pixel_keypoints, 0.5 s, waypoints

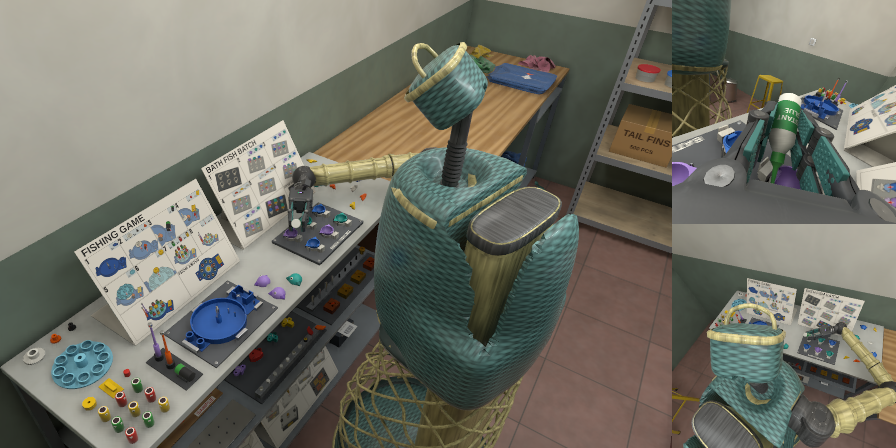R -128 -5 1713, -5 71 -70, -100 -5 3, 29. Camera 1137, 3 -79 -61

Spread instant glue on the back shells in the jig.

R463462504462497502456497502
